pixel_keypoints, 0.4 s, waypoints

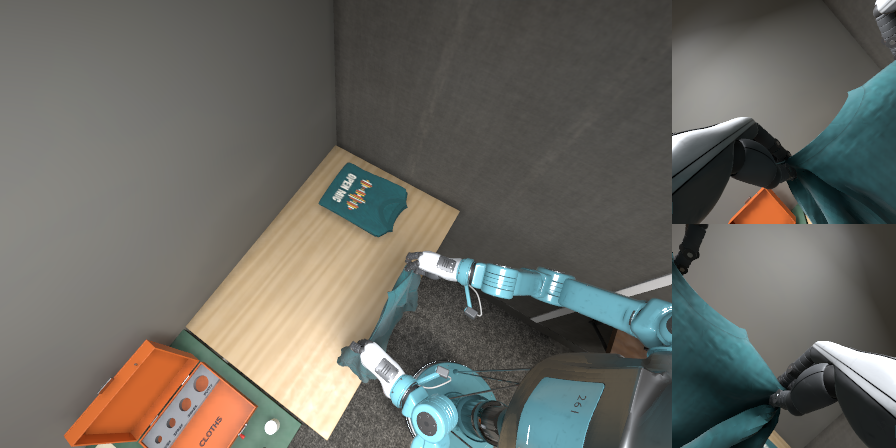R 199 116 892, -41 18 89, -79 -55 -26, 0, tips 16 39 125, 22 50 125, 4 48 126. L 60 297 797, -34 9 94, 67 72 18, 0, tips 15 -43 124, 22 -52 126, 4 -49 125. Base. Camera 1385, -2 -42 -91

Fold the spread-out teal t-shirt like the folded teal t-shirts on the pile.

R587557552562563545557557545t505542475i496472484m502484490 L535692540515676533509669533t506460476i496530483m501514492
